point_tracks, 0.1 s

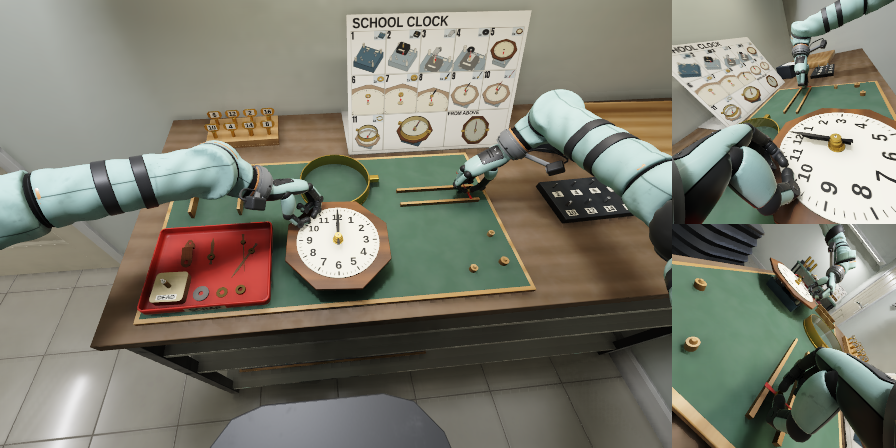R 290 -72 659, -2 58 81, -99 7 -7, 1, tips 15 28 90, 16 46 92, 5 37 57. L -46 -5 564, 38 76 53, -64 63 -44, 0, tips 15 -31 90, 15 -48 92, 5 -37 62. Base. Head -5 46. Camera 520, 1 -58 -81
0: (488.6, 148.5, 0.562)
1: (469.3, 190.5, 0.660)
2: (460.5, 191.1, 0.658)
3: (0.015, 0.028, 0.090)
4: (0.016, 0.046, 0.092)
5: (0.005, 0.037, 0.057)
10: (281.3, 166.0, 0.501)
11: (307.4, 223.5, 0.560)
12: (314.5, 217.0, 0.569)
13: (0.015, -0.031, 0.090)
14: (0.015, -0.048, 0.092)
15: (0.005, -0.037, 0.062)
base: (0.000, 0.000, 0.000)
head: (-0.086, 0.801)

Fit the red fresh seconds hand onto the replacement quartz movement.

0: (491.0, 143.6, 0.553)
1: (470.9, 187.0, 0.651)
2: (462.2, 187.5, 0.650)
3: (0.015, 0.030, 0.090)
4: (0.016, 0.043, 0.090)
10: (281.5, 166.4, 0.501)
11: (307.5, 223.8, 0.560)
12: (314.7, 217.3, 0.569)
13: (0.015, -0.031, 0.091)
14: (0.015, -0.047, 0.092)
15: (0.005, -0.037, 0.063)
